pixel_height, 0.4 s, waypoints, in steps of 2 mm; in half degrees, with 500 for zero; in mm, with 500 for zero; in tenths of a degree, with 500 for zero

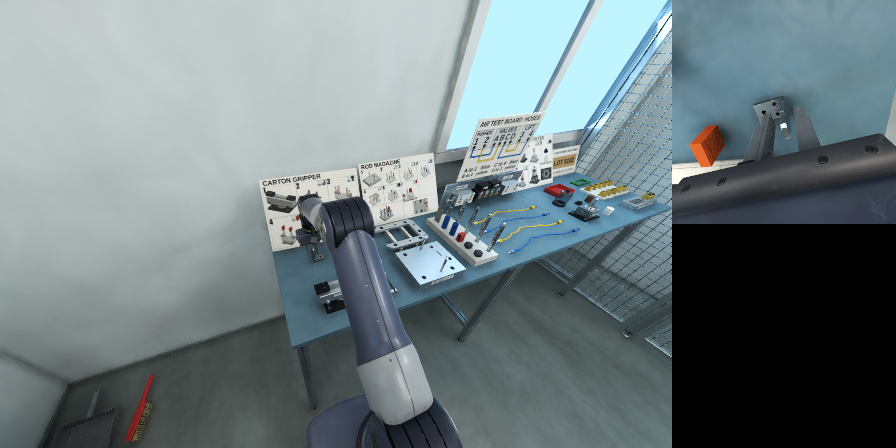R -89 642 628, 0 100 -1, -88 -1 -47, 26. Base. Camera 1550, 0 62 78, 100 0 0

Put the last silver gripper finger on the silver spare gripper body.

R312251454500500500474 B500500500
